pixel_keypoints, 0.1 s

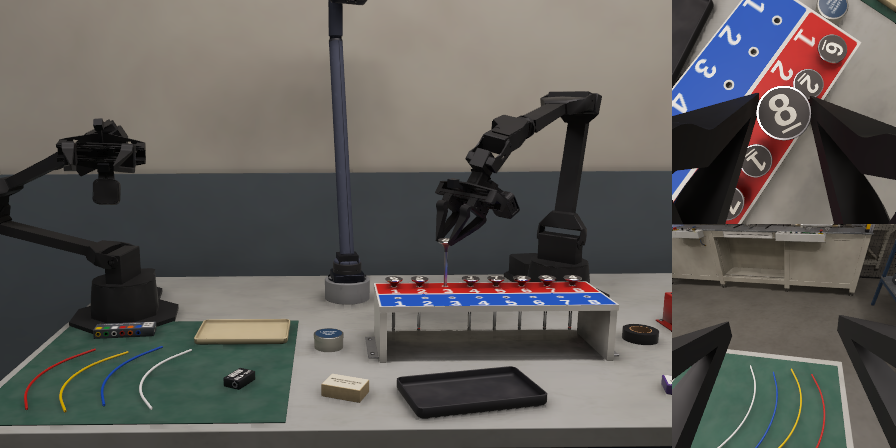R -406 -95 1121, 16 39 -91, -98 -2 -18, 66. L 202 26 1213, -48 87 -13, -53 -16 83, 31. Camera 1291, 0 -98 -19

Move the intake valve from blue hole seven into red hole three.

R270384500285416500232413500 L639448506602529502618536506
